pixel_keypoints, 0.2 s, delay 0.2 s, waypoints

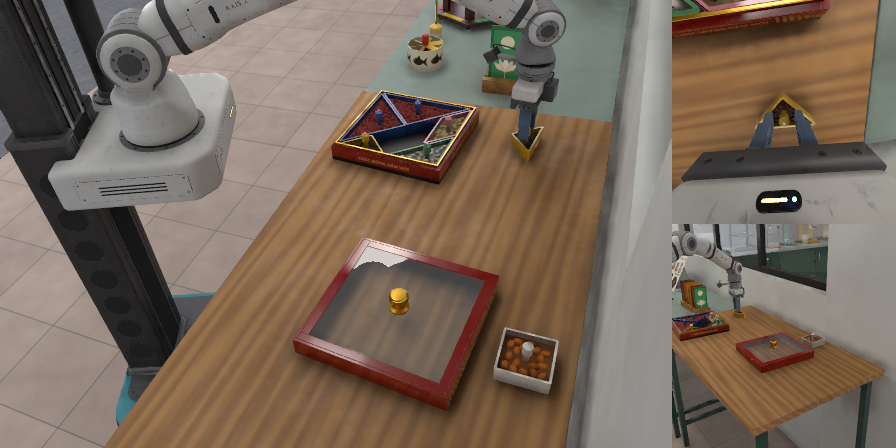R 387 -194 1207, 10 74 67, 50 -62 61, 30. Camera 741, -9 -74 -66

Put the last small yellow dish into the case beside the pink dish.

R694279502686362509690355494
